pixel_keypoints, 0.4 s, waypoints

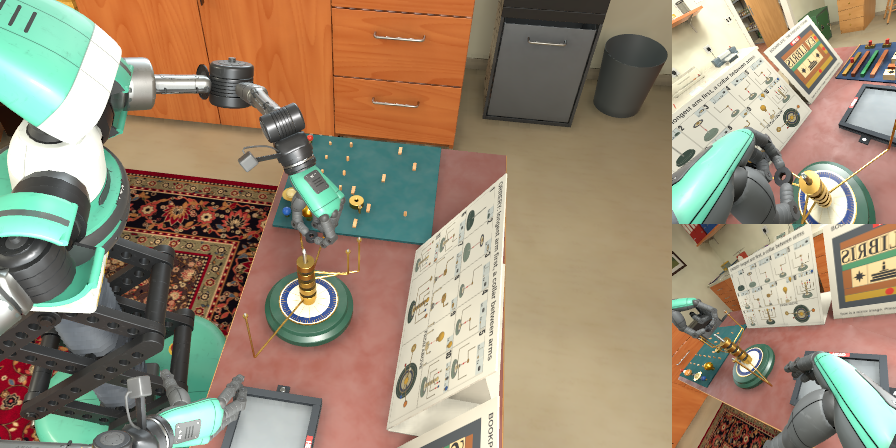R -214 250 1054, -14 -33 94, 97 16 19, 96, tips 15 -12 123, 21 106 124, 4 106 125, -13 107 122, -28 104 102. L -44 30 1207, -10 77 63, -76 -47 45, 8, tips 18 -30 106, 18 -63 108, 6 -44 67, -10 -41 60, -22 -40 54. Base. Camera 1869, -2 -67 -74

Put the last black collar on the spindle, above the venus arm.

R362798500t500500500i500500500r500500500 L479447500470521499478529501t500499499i500503499m500500499r500500499l500500500 B500500500
